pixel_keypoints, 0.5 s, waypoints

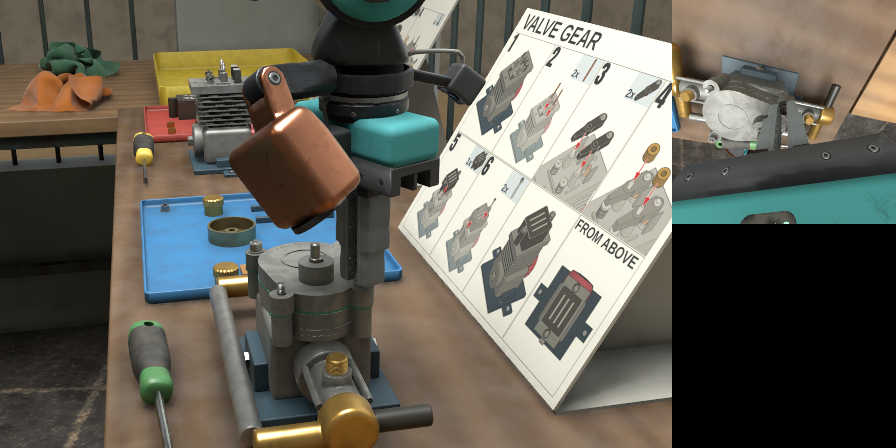R 20 32 654, 0 94 34, 63 27 -73, 9. Camera 373, 0 -94 -35

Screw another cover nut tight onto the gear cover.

R526330499507548508545574491
